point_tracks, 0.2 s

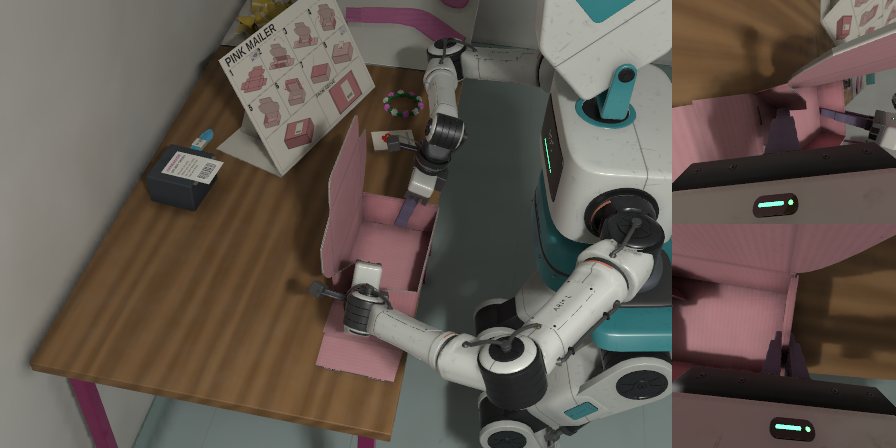R 142 -12 1753, -26 64 73, 26 -68 69, 9. L 51 117 1617, 2 -12 99, 17 -98 -12, 0. Base. Camera 1247, 0 -71 -70
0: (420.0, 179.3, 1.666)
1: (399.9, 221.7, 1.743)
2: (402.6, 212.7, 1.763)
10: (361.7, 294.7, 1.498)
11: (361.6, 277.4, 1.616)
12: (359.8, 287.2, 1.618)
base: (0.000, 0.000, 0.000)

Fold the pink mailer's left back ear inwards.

0: (419.0, 182.6, 1.673)
1: (400.1, 224.6, 1.751)
2: (402.6, 216.5, 1.769)
10: (353.7, 290.0, 1.510)
11: (354.3, 273.1, 1.628)
12: (352.5, 283.0, 1.631)
